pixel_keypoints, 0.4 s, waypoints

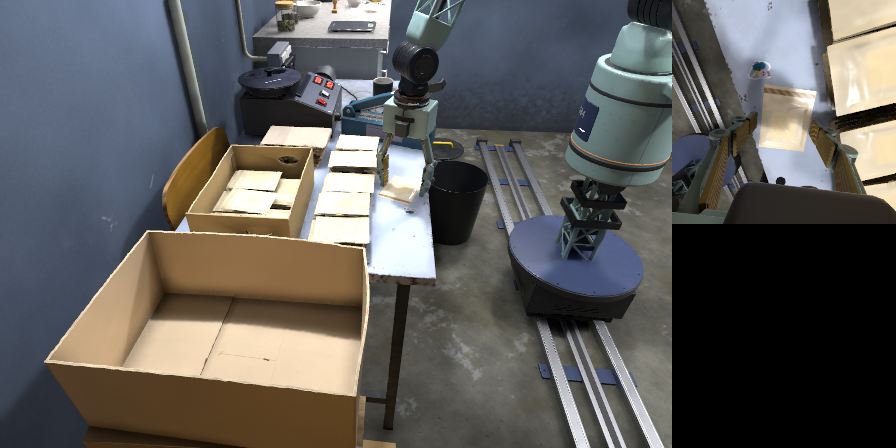R 193 -116 1219, 2 80 61, -88 -28 39, 107. Base. Camera 1409, -2 -80 -61

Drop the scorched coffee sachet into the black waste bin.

R570381499585445501548430498 B500500500
